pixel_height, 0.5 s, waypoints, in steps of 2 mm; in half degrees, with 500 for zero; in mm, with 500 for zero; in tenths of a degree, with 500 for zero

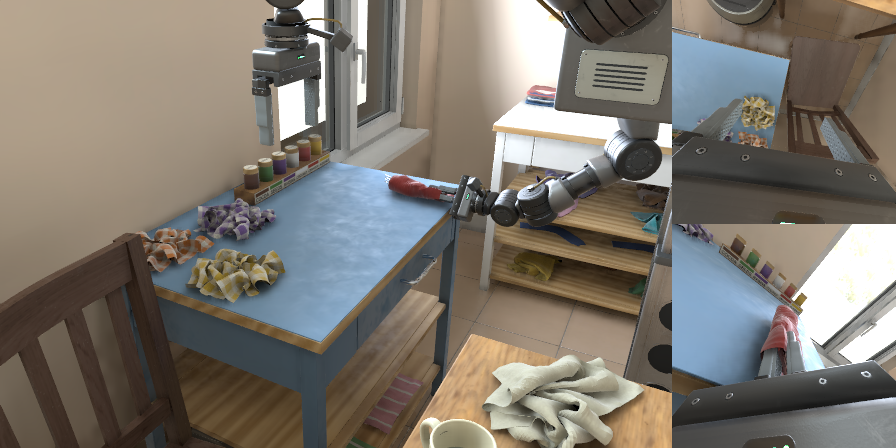R 257 595 1462, -83 0 56, 34 -79 51, 8. L -72 248 877, 0 100 0, -51 0 -86, 110. Base. Camera 1385, 0 43 90, 100 1 0

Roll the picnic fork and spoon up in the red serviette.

R432190395465500524498 L289126569 B500500500
